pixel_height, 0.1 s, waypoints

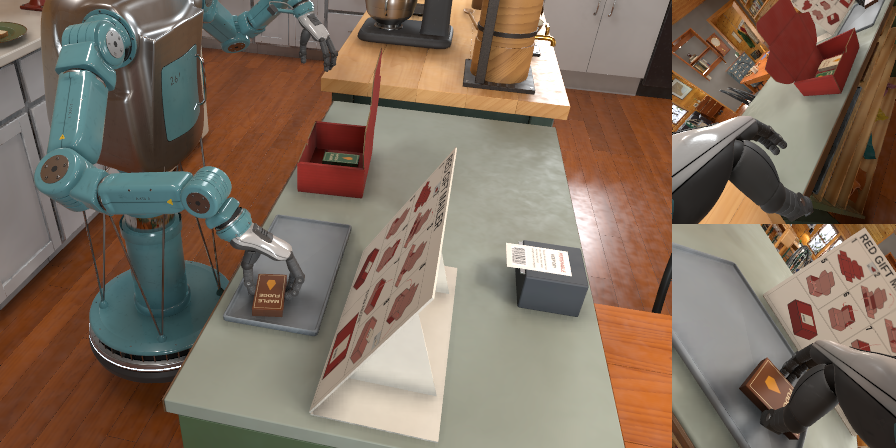R -90 718 848, 0 99 -14, 100 0 0, 49, tips 15 13 124, 22 77 126, 4 78 125. L -36 597 1735, 0 100 0, -79 0 61, 75, tips 15 -2 124, 21 -92 126, 4 -92 125. Base. Camera 739, 2 56 83, 100 -4 0

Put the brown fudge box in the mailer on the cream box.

R270286027499500500485t501511499i500491499m500496499 L314062142500500498500m500500500 B500500500
